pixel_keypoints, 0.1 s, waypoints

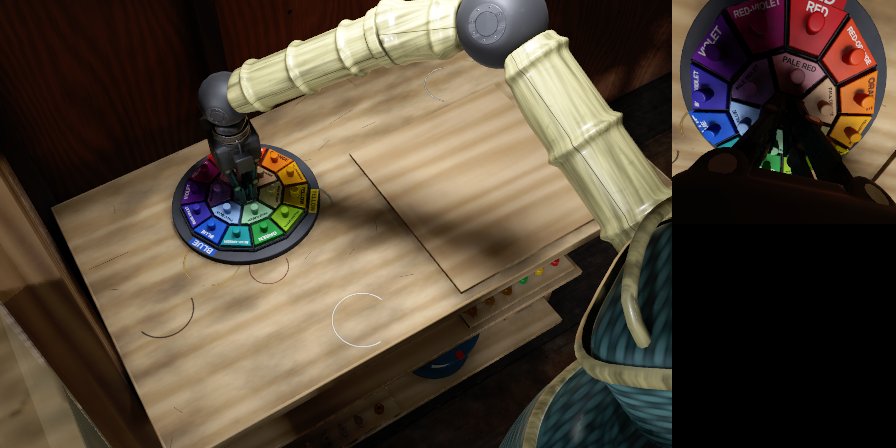R -173 -70 1456, 4 58 81, 90 -38 23, 10. Base. Camera 1188, -4 -58 -81

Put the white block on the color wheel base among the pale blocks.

R398379499397448498417436500 B500500500
